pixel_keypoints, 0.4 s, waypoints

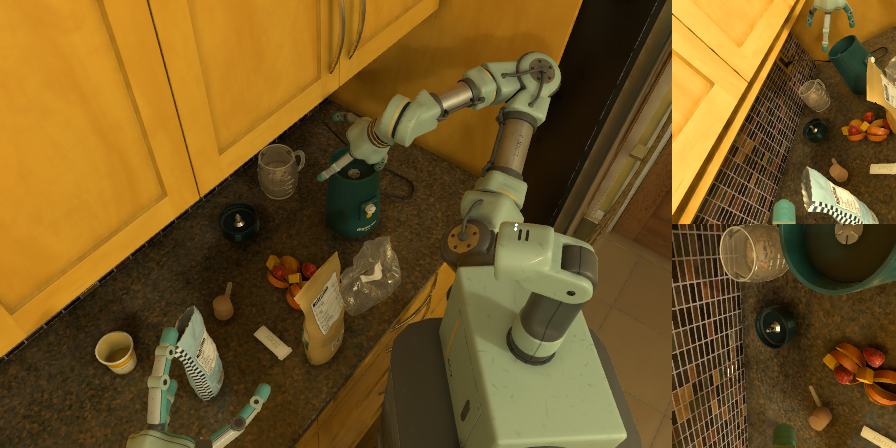R 23 -155 1246, -41 14 90, 24 97 -4, 142, tips 0 -82 147, 71 41 147, -71 41 147. L -173 192 727, 21 -72 67, 95 30 2, 142, tips 0 82 147, 71 -41 147, -71 -41 147. Base. Camera 2105, 1 -62 -78

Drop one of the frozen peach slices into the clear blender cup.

R537371497503340497520446497t500500500m500500500 L329862496428753496307697496 B499501499
